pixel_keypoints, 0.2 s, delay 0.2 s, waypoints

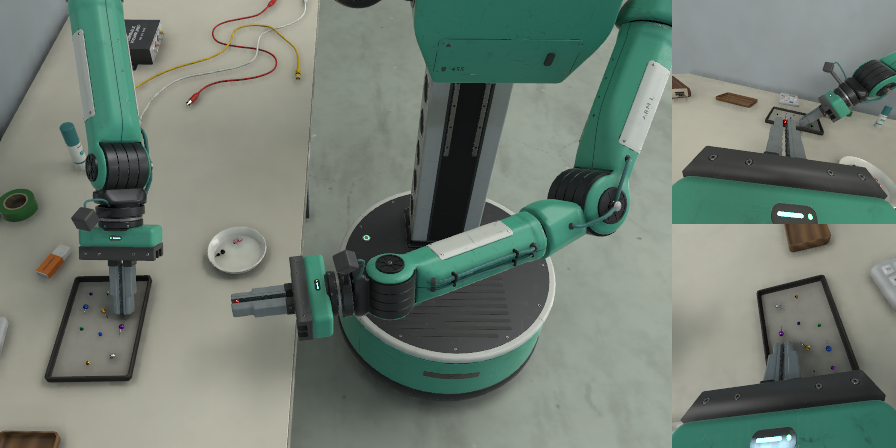R -320 122 978, -1 99 14, -100 -1 3, 4. L -131 111 890, -99 11 -9, -15 -74 66, 6. Camera 830, 0 -67 -75

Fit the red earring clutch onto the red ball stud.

R284492487293612487280611487 L491603501404609498405627502
